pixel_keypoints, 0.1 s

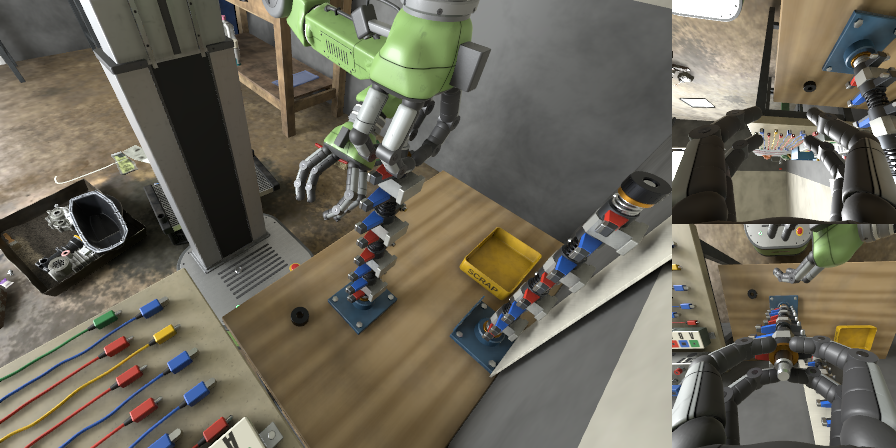R 73 -73 359, -5 66 75, 74 -47 47, 12, tips 19 -14 130, 18 13 131, -18 8 129, -18 -9 130. L -28 -37 557, -49 85 21, 74 53 -41, 50, tips 19 33 147, 18 -33 147, -18 -33 147, -18 33 147. Base. Camera 1285, 5 -66 -75

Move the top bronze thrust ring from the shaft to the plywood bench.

R586242509549416504569398510t500498499i500503499m500504500r500496500 L517379500497482502471455498t500500500i500500500m500500500r500500500 B500500500
